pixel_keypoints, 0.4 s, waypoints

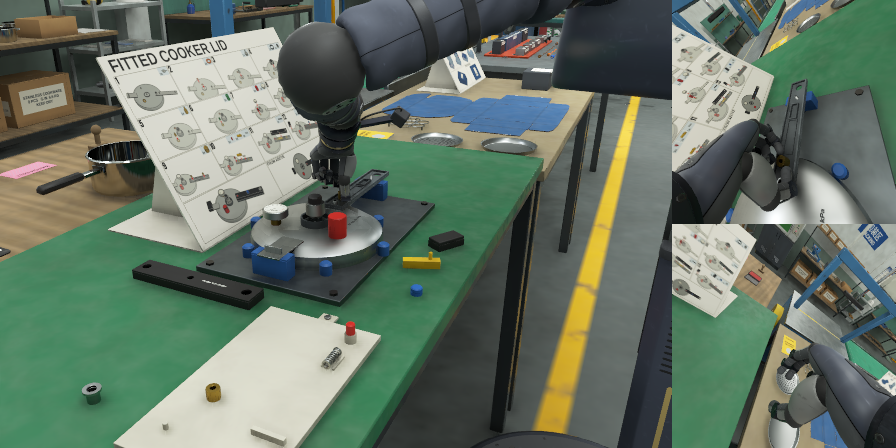R 376 -462 1433, 1 92 40, -82 -22 53, 40, tips 15 19 124, 24 75 125, 6 74 125, -10 40 66, -21 39 60. L 12 -48 1130, 2 92 39, 12 39 -91, 10, tips 18 -29 106, 18 -65 108, 6 -43 74, -10 -40 66, -22 -39 60. Camera 457, -1 -92 -39

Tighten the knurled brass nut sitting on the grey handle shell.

R663133500671207499645205501t500500500r500500499l500500500 L504366499512464502498457497t501501500m500500500r500500500l500500500
